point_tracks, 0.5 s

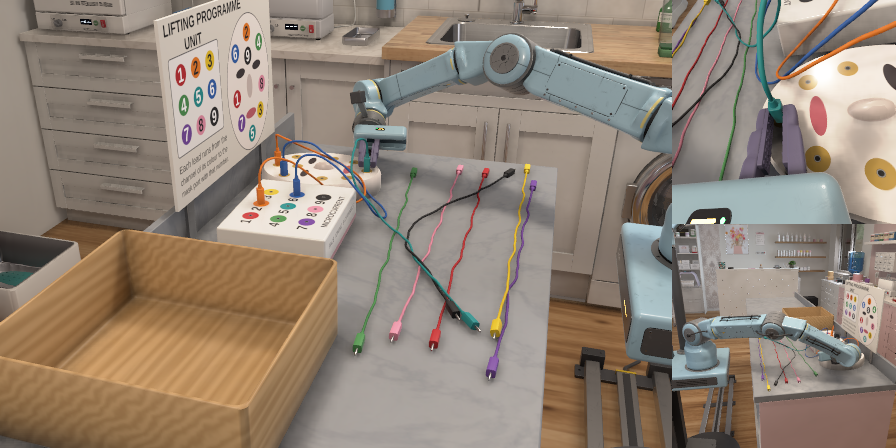R 56 -125 1383, -12 74 -66, -99 -6 12, 11. Base. Camera 554, 0 -90 -44
0: (369.1, 120.2, 1.463)
1: (371.6, 159.7, 1.381)
2: (355.8, 159.0, 1.385)
base: (0.000, 0.000, 0.000)

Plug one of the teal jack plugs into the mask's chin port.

0: (368.8, 123.4, 1.465)
1: (368.7, 163.8, 1.386)
2: (358.6, 163.3, 1.388)
